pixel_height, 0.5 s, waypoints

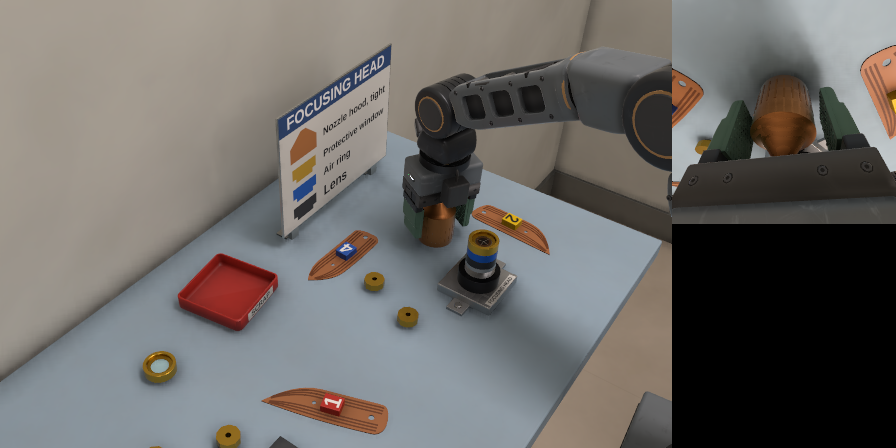R 146 720 877, -1 100 0, 93 1 37, 66. Camera 753, 0 64 77, 100 0 0

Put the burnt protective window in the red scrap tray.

R444186099
